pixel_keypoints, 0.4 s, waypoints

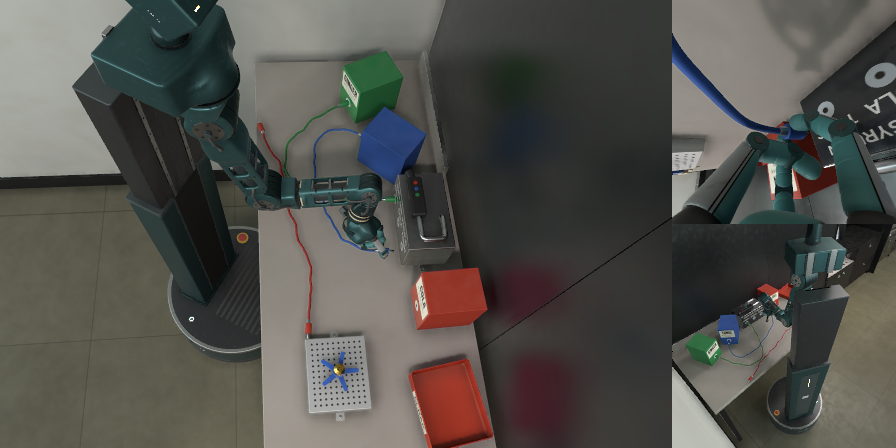R 120 77 1562, 43 61 67, 90 -35 -26, 25, tips 0 29 106, 14 8 149, -14 8 149. Base. Camera 2377, 7 -42 -91

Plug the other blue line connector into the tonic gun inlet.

R525503501537541502546536505t500500500i484490490m516490490 B500500500
